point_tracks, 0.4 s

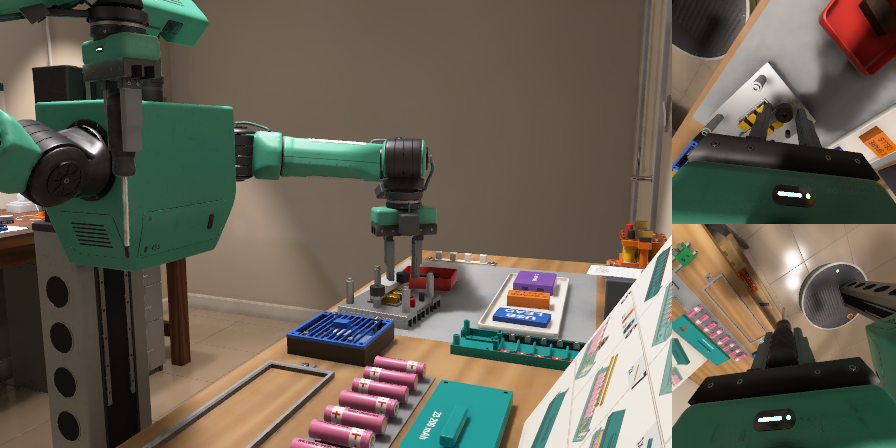R -259 -101 703, 0 99 15, -71 -11 69, 29. L 123 90 1051, 1 99 15, 99 -3 16, 36. Base. Camera 309, -1 -99 -15
0: (118.2, 38.7, 0.685)
1: (132.9, 140.6, 0.686)
2: (114.5, 140.2, 0.720)
10: (402.6, 206.9, 1.032)
11: (416.8, 271.3, 1.055)
12: (387.1, 272.8, 1.046)
base: (0.000, 0.000, 0.000)

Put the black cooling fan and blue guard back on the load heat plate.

0: (118.1, 38.4, 0.684)
1: (127.3, 140.2, 0.696)
2: (119.7, 140.1, 0.710)
10: (403.0, 199.8, 1.031)
11: (417.2, 264.5, 1.053)
12: (387.4, 265.9, 1.044)
